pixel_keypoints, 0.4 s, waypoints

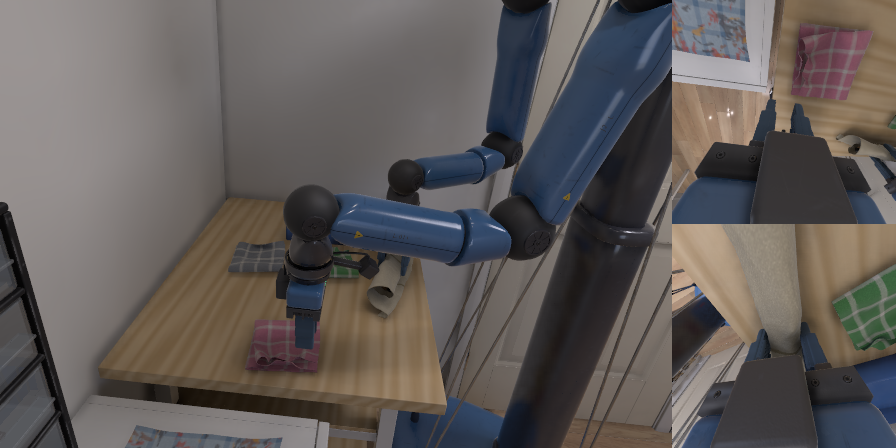R 133 99 1041, -7 89 44, -95 -20 26, 43. L -48 175 709, -7 85 52, 9 -51 85, 24. Base. Camera 583, 6 -90 -44

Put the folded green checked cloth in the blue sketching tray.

R563484493567557494544549493 B500500500
